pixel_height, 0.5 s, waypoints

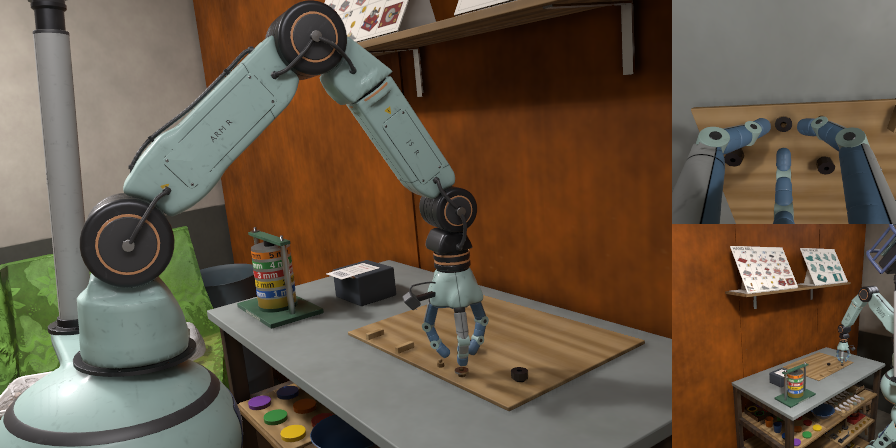R 160 445 1000, 0 100 0, 1 0 100, 35, tips 0 -26 147, 22 13 146, -22 12 146. Base. Camera 498, -2 19 98, 99 12 0

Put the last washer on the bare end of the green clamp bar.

R460366024499501500500t500500500i500499500m500500500
